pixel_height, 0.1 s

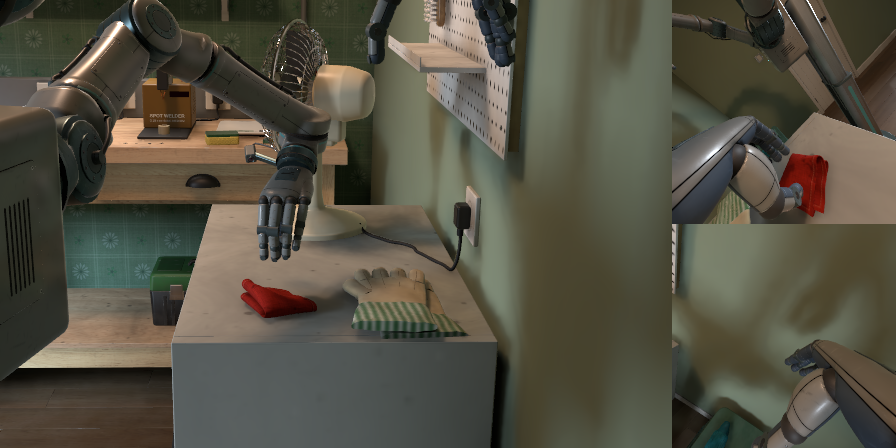R 96 76 867, 0 100 0, 100 0 4, 93, tips 15 -10 122, 21 103 119, 4 105 123, -13 105 119, -28 101 98. L -88 422 1342, -5 97 -24, 18 24 95, 41, tips 15 -19 122, 21 -76 123, 4 -75 123, -13 -76 119, -27 -78 107. Camera 501, 0 27 96, 100 -2 0

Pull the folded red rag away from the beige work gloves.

R438049425 L274247083503483500501t500500500i500500500m500500500r500500500l500500500
